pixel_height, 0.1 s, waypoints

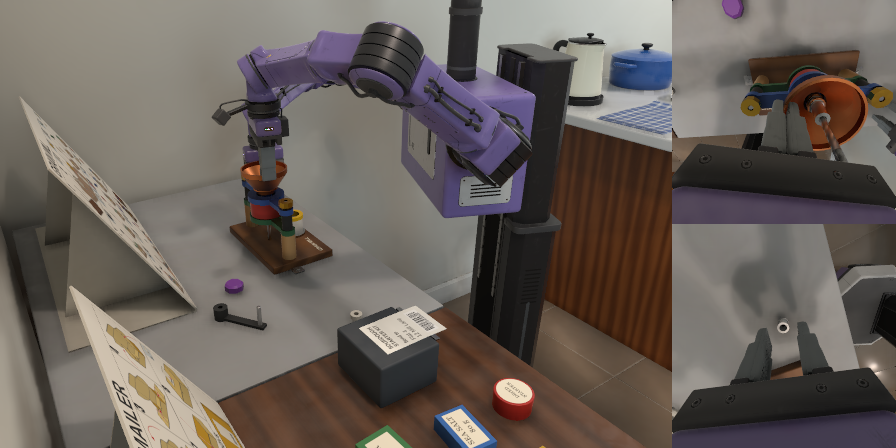R -192 565 1349, 0 100 0, 96 0 29, 33. L -149 417 1095, 0 100 0, -30 0 96, 5. Base. Camera 613, -1 44 90, 100 2 0

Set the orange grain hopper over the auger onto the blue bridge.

R265191048500500500500 L267172196501499500495 B500500500
